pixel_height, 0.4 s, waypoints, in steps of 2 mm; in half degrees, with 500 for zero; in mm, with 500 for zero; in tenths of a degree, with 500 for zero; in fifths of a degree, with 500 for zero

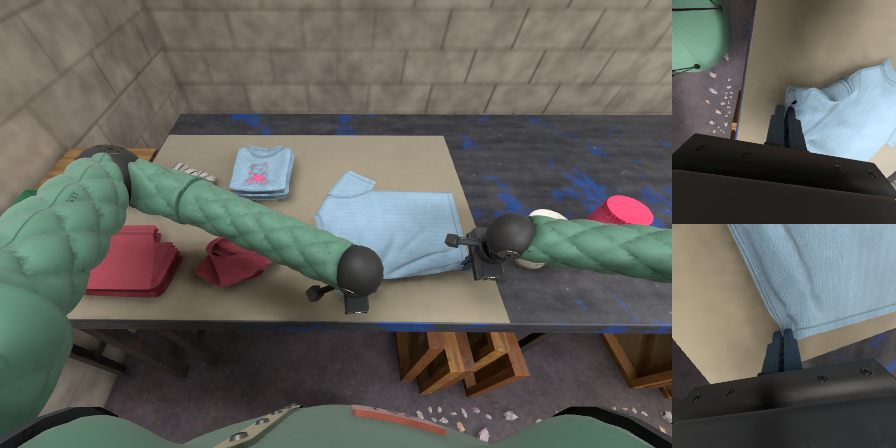R 334 659 380, 0 97 25, 0 -25 97, 3. L 37 651 300, 0 97 25, -6 -25 97, 3. Base. Head 0 52. Camera 1518, 0 79 62, 100 0 0

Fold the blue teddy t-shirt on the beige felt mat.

R466266428500500500503 L351295430500500500503 B500500500
